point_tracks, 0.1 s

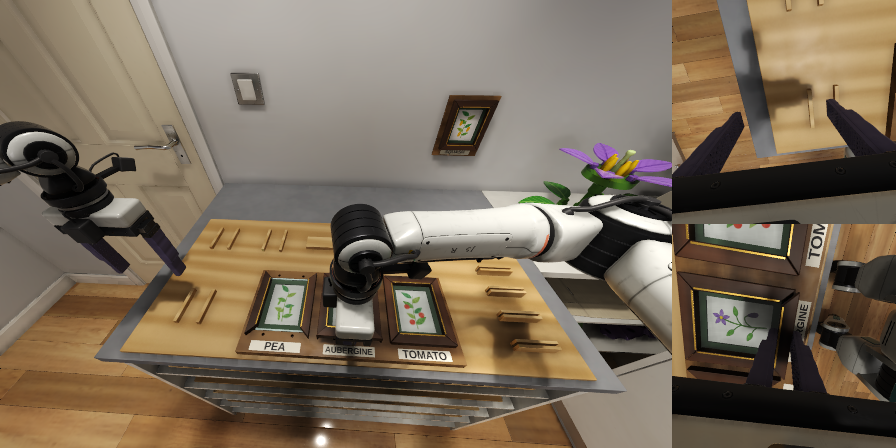R 26 205 427, 0 73 68, -5 68 -73, 19. L -393 90 472, 0 73 68, 100 3 -4, 116. Base. Head 3 43. Camera 501, 0 -73 -68
0: (352.1, 299.0, 0.345)
1: (348.8, 320.1, 0.441)
2: (348.6, 341.1, 0.413)
10: (109.1, 224.6, 0.390)
11: (179.8, 267.2, 0.469)
12: (117.8, 264.5, 0.475)
base: (0.000, 0.000, 0.000)
head: (0.044, 0.751)

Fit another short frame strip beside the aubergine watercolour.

0: (352.3, 299.0, 0.347)
1: (348.8, 322.8, 0.439)
2: (348.7, 337.7, 0.419)
10: (109.0, 224.6, 0.390)
11: (179.7, 267.2, 0.469)
12: (117.8, 264.6, 0.475)
